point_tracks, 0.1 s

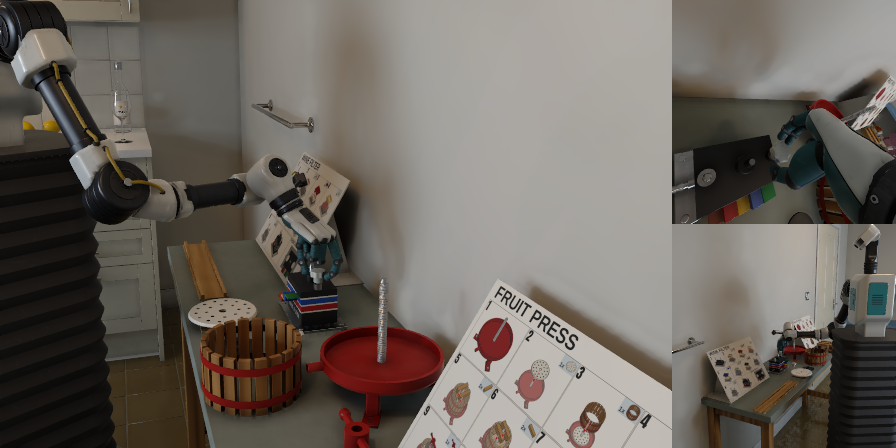R -38 98 1382, -1 96 27, 90 13 -42, 39, tips 14 20 124, 24 74 125, 6 74 125, -10 41 61, -22 40 56. Base. Camera 596, 1 -96 -27
0: (317.1, 214.2, 1.350)
1: (304.3, 267.6, 1.394)
2: (329.4, 272.1, 1.370)
3: (0.014, 0.020, 0.124)
4: (0.024, 0.074, 0.125)
5: (0.006, 0.074, 0.125)
6: (-0.010, 0.041, 0.061)
7: (-0.022, 0.040, 0.056)
base: (0.000, 0.000, 0.000)

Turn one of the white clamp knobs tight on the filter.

0: (317.2, 214.2, 1.348)
1: (302.8, 269.6, 1.381)
2: (330.9, 269.8, 1.382)
5: (0.006, 0.073, 0.125)
6: (-0.010, 0.041, 0.063)
7: (-0.021, 0.040, 0.057)
